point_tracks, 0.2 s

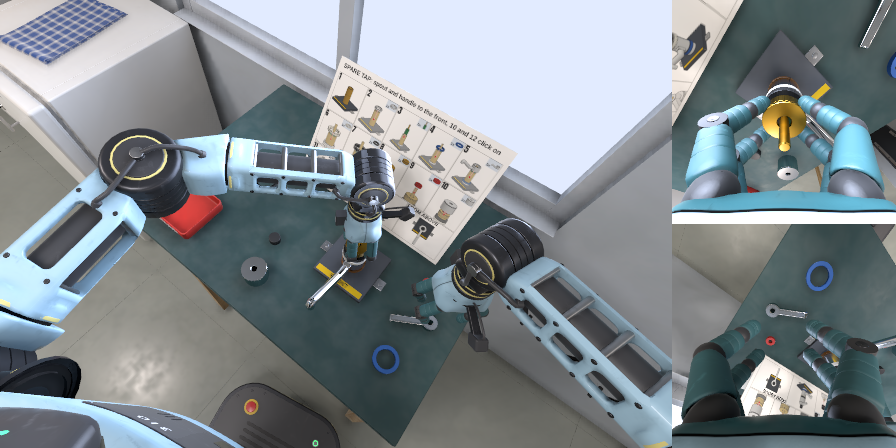R 181 143 603, -5 49 87, -100 1 -6, 46, tips 19 -32 131, 19 31 131, -19 31 131, -19 -31 131. L 43 41 720, -4 50 87, 7 87 -49, 28, tips 19 22 130, 19 -22 130, -19 -21 130, -19 22 130. Base. Camera 757, 5 -49 -87
0: (467.1, 282.5, 0.498)
1: (459.7, 305.9, 0.605)
2: (421.8, 306.7, 0.601)
3: (0.019, -0.032, 0.131)
4: (0.019, 0.031, 0.131)
5: (-0.019, 0.031, 0.131)
6: (-0.019, -0.031, 0.131)
10: (362.8, 212.3, 0.616)
11: (357.4, 253.6, 0.708)
12: (355.1, 232.7, 0.732)
13: (0.019, 0.022, 0.130)
14: (0.019, -0.022, 0.130)
15: (-0.019, -0.021, 0.130)
16: (-0.019, 0.022, 0.130)
base: (0.000, 0.000, 0.000)

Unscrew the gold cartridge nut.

0: (467.4, 282.5, 0.498)
1: (460.0, 305.9, 0.605)
2: (421.9, 306.7, 0.601)
5: (-0.019, 0.031, 0.130)
10: (363.4, 211.9, 0.616)
11: (362.0, 247.9, 0.715)
12: (350.8, 237.2, 0.726)
13: (0.019, 0.013, 0.128)
14: (0.019, -0.007, 0.125)
15: (-0.019, -0.006, 0.125)
16: (-0.019, 0.005, 0.124)
